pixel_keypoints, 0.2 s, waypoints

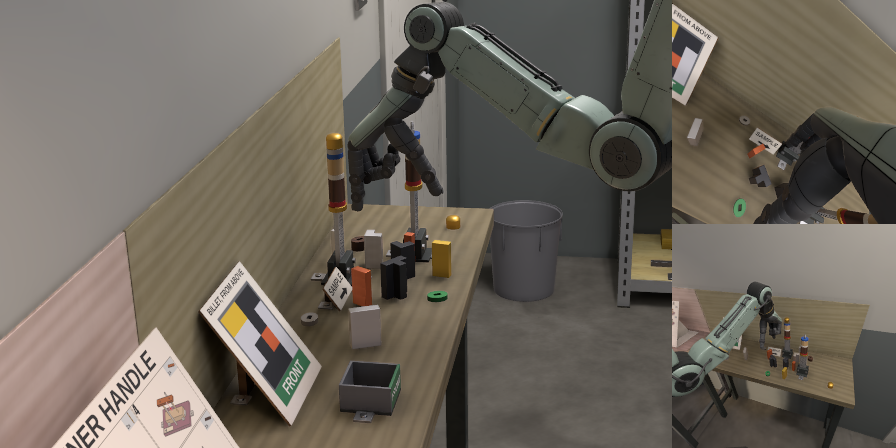R 89 -47 1720, 28 92 27, -92 17 35, 76, tips 20 -9 148, 19 119 150, 8 52 89, -13 49 79. Camera 748, -5 -93 -36

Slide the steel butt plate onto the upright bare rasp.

R514387486572483487511505490t499498499i500505498m500500500r500500500
